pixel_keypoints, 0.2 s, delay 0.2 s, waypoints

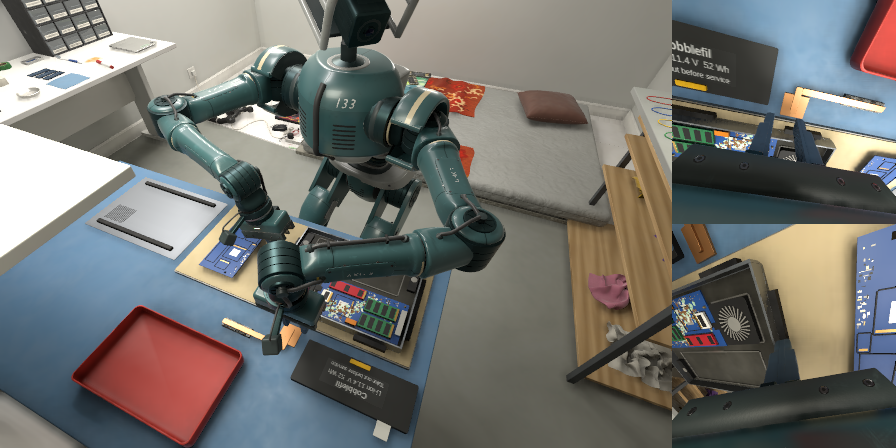R -123 73 756, 30 75 60, -87 -5 49, 0. L -76 188 622, 1 61 79, -92 -31 25, 28. Base. Camera 637, 0 -69 -73

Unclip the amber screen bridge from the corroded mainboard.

R426488501454548497445546502 L491622468491628499514641497 B500500500
